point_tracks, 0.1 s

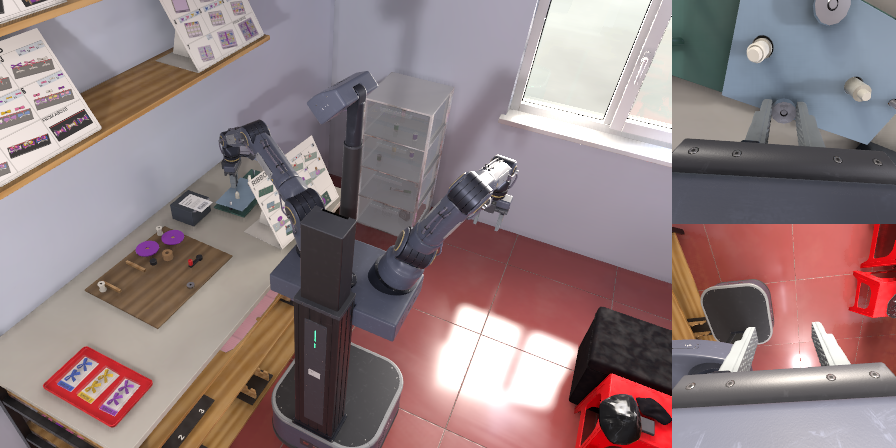R 506 -3 1807, -4 77 64, 89 33 -33, 62. L -443 -179 2352, -4 77 64, -11 63 -77, 26. Base. Camera 1441, 4 -77 -64
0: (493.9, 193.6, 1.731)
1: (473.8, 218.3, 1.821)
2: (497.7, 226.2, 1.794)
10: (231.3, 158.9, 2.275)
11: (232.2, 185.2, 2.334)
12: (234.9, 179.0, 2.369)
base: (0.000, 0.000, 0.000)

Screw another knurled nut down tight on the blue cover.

0: (493.9, 193.6, 1.730)
1: (473.8, 218.3, 1.821)
2: (497.7, 226.2, 1.794)
10: (231.0, 159.0, 2.275)
11: (232.2, 184.6, 2.337)
12: (234.5, 179.8, 2.365)
